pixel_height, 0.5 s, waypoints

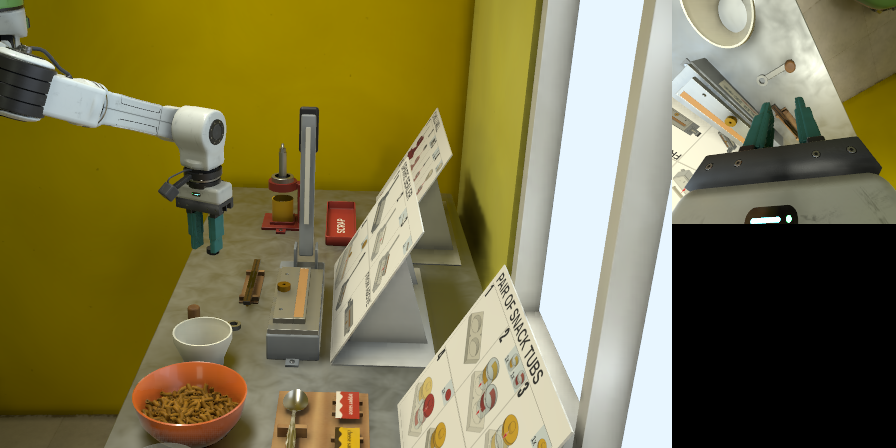R -229 622 1427, 1 100 3, -91 0 42, 32. Base. Camera 790, 1 38 93, 100 -2 0

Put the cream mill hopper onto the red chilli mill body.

R182302104497525502500
